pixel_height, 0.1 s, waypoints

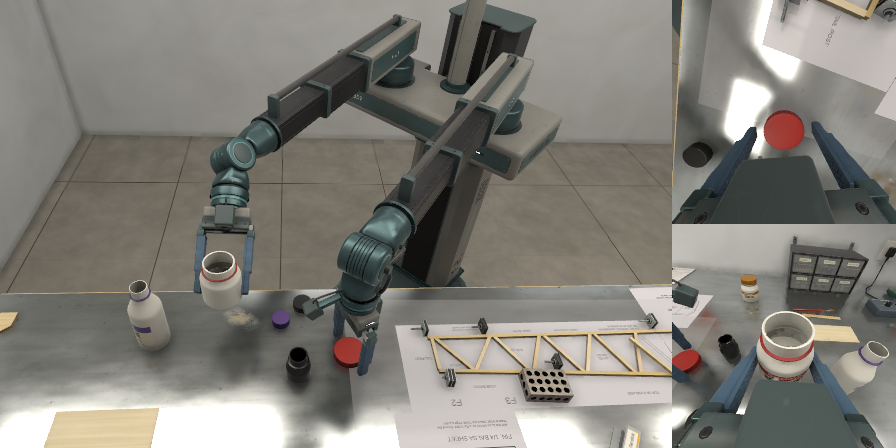R -154 638 532, 2 51 -86, -100 0 -2, 67. L 74 754 495, -1 100 -1, 47 0 -88, 79. Camera 772, 4 67 74, 100 -6 0

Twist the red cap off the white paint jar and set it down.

R221286134500500500490 L352347019494500512500
